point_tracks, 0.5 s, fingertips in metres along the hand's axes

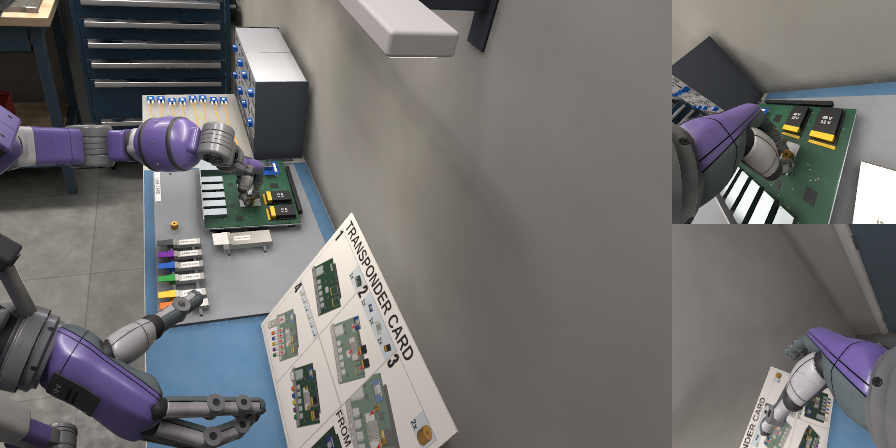R -106 118 484, 68 -12 72, 53 76 -37, 96, tips 15 -12 123, 21 106 124, 4 106 125, -13 107 122. L -206 -61 1282, -11 78 62, -44 52 -73, 2, tips 16 -34 123, 16 -59 124, 7 -43 69, -10 -41 61. Base. Camera 815, 11 -78 -61
0: (82.8, 401.0, 0.398)
1: (190.6, 300.6, 0.506)
2: (248.4, 409.7, 0.463)
3 thumb: (0.015, -0.012, 0.123)
4 index: (0.021, 0.106, 0.124)
5 middle: (0.004, 0.106, 0.125)
6 ring: (-0.013, 0.107, 0.122)
10: (249.7, 154.4, 1.208)
11: (246.4, 199.7, 1.274)
12: (251.6, 195.2, 1.290)
13 thumb: (0.016, -0.034, 0.123)
14 index: (0.016, -0.059, 0.124)
15 middle: (0.007, -0.043, 0.069)
16 ring: (-0.010, -0.041, 0.061)
base: (0.000, 0.000, 0.000)

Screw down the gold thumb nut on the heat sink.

0: (83.3, 401.3, 0.398)
1: (191.0, 300.9, 0.506)
2: (248.8, 410.0, 0.463)
10: (250.8, 154.8, 1.208)
11: (247.4, 199.6, 1.275)
12: (252.8, 195.9, 1.289)
13 thumb: (0.025, -0.082, 0.090)
14 index: (0.027, -0.015, 0.090)
15 middle: (0.006, -0.044, 0.064)
16 ring: (-0.010, -0.043, 0.057)
